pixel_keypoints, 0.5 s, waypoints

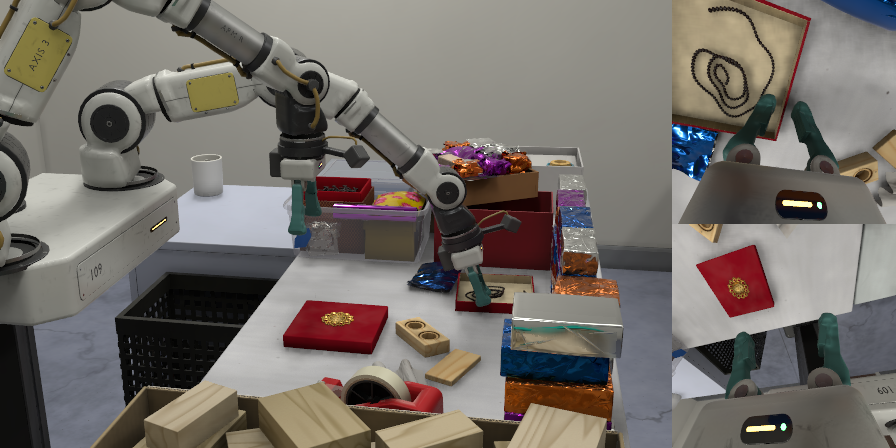R -44 -10 1226, 2 95 31, -22 31 -92, 72. L 245 117 1448, 36 90 24, -16 31 -94, 19. Camera 605, -2 -95 -31

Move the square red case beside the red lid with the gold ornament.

R466365500477474500460503500 L623513501646613507645606495
